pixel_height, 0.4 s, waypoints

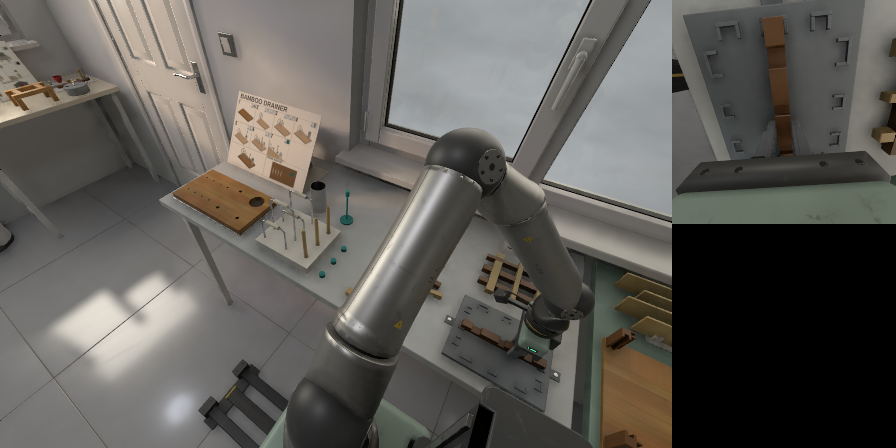R 426 701 290, 0 100 0, 56 0 83, 20. Base. Camera 727, 0 70 71, 100 0 0

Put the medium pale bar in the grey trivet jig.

R514348024500499500511 B499500500
